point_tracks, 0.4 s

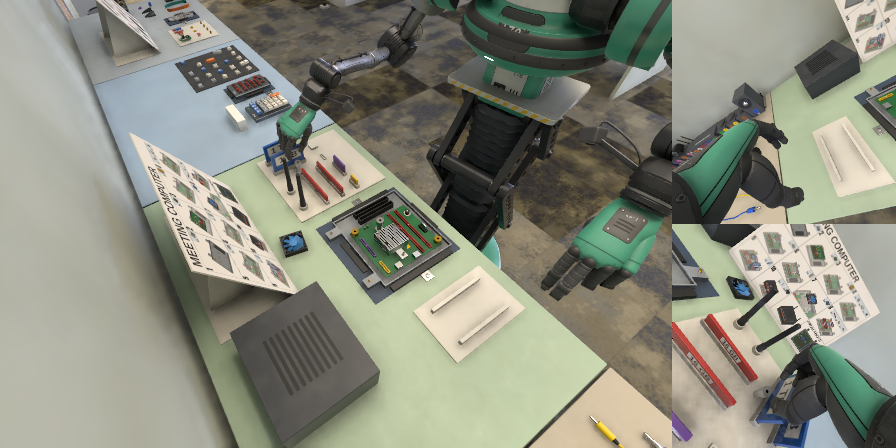R -113 -201 966, -15 54 83, -66 57 -49, 16, tips 15 25 124, 15 69 125, 6 43 75, -10 40 66, -21 39 60. L 361 74 542, 4 61 79, 73 -56 39, 68, tips 16 -5 125, 23 -88 126, 6 -89 126, -10 -40 66, -21 -39 59. Base. Camera 703, -5 -61 -79
0: (297.1, 117.6, 0.866)
1: (299.1, 148.4, 0.975)
2: (289.9, 154.5, 0.957)
3: (0.015, 0.025, 0.124)
4: (0.015, 0.069, 0.125)
5: (0.006, 0.043, 0.075)
6: (-0.010, 0.040, 0.066)
7: (-0.021, 0.039, 0.060)
10: (609.4, 223.8, 0.447)
11: (577.4, 253.7, 0.560)
12: (550.9, 288.0, 0.525)
13: (0.016, -0.005, 0.125)
14: (0.023, -0.088, 0.126)
15: (0.006, -0.089, 0.126)
16: (-0.010, -0.040, 0.066)
17: (-0.021, -0.039, 0.059)
base: (0.000, 0.000, 0.000)

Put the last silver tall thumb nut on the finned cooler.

0: (297.6, 119.5, 0.871)
1: (299.5, 150.0, 0.979)
2: (290.3, 156.1, 0.961)
3: (0.015, 0.025, 0.125)
4: (0.015, 0.068, 0.125)
7: (-0.020, 0.039, 0.060)
10: (609.5, 224.0, 0.447)
11: (577.5, 253.9, 0.559)
12: (551.0, 288.1, 0.525)
13: (0.015, -0.005, 0.125)
